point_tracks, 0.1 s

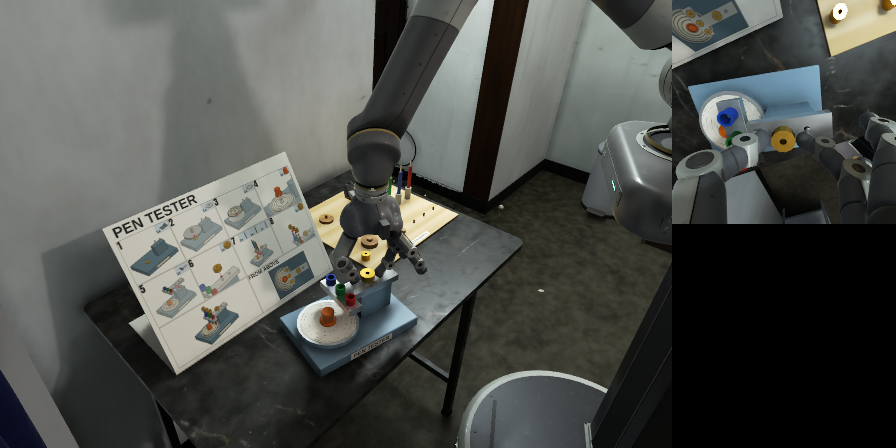R 64 93 954, 1 82 57, 93 -21 30, 32, tips 0 -30 175, 30 97 175, 0 25 178, -30 103 173. Base. Camera 745, -1 -82 -57
0: (369.1, 219.6, 0.886)
1: (355.1, 272.9, 0.946)
2: (378.8, 266.6, 0.962)
3: (0.000, -0.030, 0.175)
4: (0.030, 0.097, 0.175)
5: (0.000, 0.025, 0.178)
6: (-0.030, 0.103, 0.173)
base: (0.000, 0.000, 0.000)

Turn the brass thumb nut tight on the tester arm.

0: (368.8, 219.2, 0.886)
1: (355.6, 273.9, 0.943)
2: (377.6, 265.0, 0.965)
3: (0.000, -0.029, 0.175)
4: (0.030, 0.110, 0.168)
5: (0.000, 0.027, 0.178)
6: (-0.030, 0.114, 0.165)
